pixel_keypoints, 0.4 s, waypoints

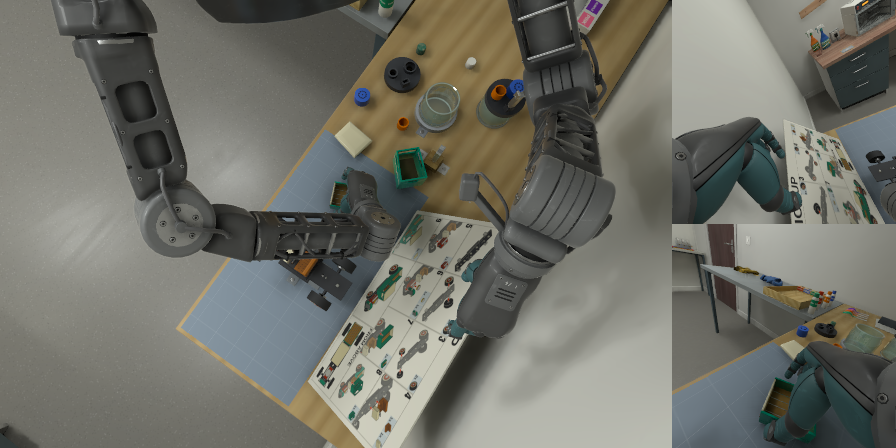R 12 -66 1030, -35 9 93, 20 -97 17, 47, tips 15 4 125, 15 89 125, 6 43 74, -10 40 66. L 170 104 626, 0 17 99, 32 -93 16, 35, tips 15 -12 124, 15 -81 125, 7 -44 74, -10 -40 66. Base. Camera 1040, 1 -17 -99

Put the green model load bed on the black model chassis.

R526441503502474503507436502t500505500i500492501m500500500r500500499 L653612500630582500618645499t500500500i500500500m500500499r500500500 B500500500
